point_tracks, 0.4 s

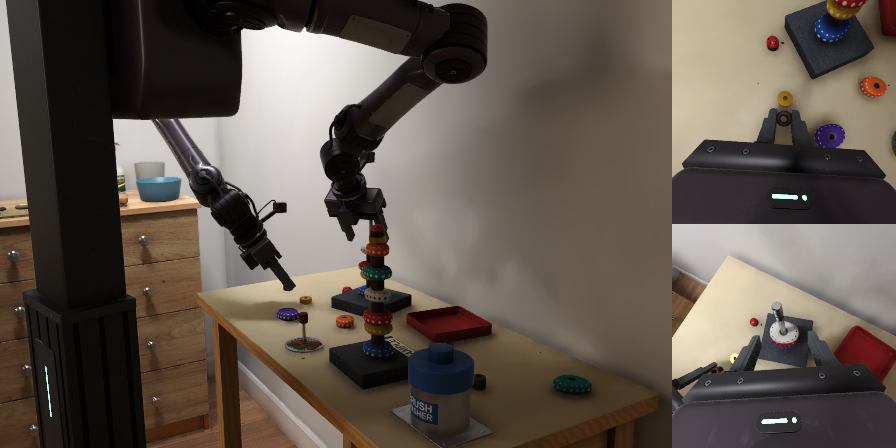R 65 25 1357, 28 70 66, 89 8 -46, 67. L -106 128 1417, 55 77 32, 30 18 -94, 19. Base. Camera 1214, -2 -98 -20
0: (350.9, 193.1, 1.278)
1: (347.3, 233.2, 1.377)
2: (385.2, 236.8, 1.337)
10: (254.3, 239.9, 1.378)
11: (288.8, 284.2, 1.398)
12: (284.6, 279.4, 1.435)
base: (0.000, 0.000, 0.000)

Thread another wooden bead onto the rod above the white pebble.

0: (362.6, 184.0, 1.229)
1: (354.9, 226.9, 1.328)
2: (397.9, 230.4, 1.288)
10: (272.1, 198.5, 1.357)
11: (305.3, 243.4, 1.386)
12: (302.8, 241.5, 1.405)
